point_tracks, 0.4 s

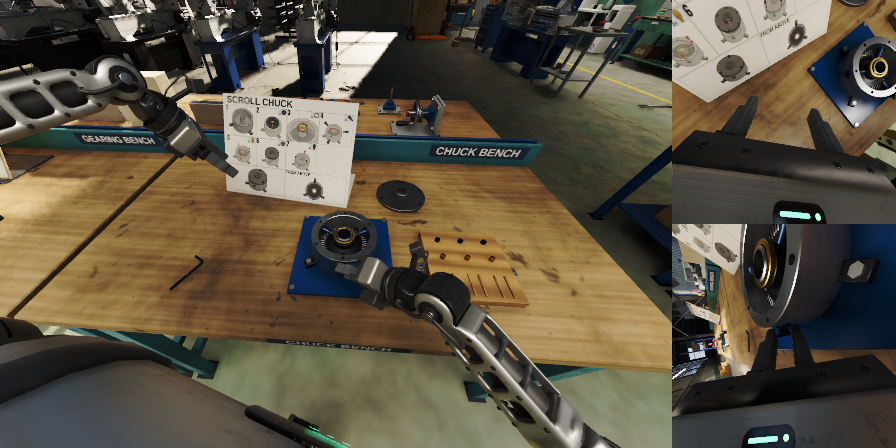R 21 103 485, -63 -3 78, 64 55 54, 21. L -255 -142 521, 42 38 83, 56 61 -56, 70. Base. Head 19 47. Camera 493, 0 -68 -73
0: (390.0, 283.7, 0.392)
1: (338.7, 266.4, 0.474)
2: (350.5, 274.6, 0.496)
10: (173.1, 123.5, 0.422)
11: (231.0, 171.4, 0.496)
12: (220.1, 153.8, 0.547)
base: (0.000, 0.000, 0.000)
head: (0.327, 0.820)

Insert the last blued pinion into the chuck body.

0: (389.9, 284.5, 0.391)
1: (336.3, 265.4, 0.469)
2: (352.3, 276.5, 0.499)
10: (173.1, 123.5, 0.422)
11: (231.0, 171.4, 0.496)
12: (220.1, 153.7, 0.547)
head: (0.326, 0.818)
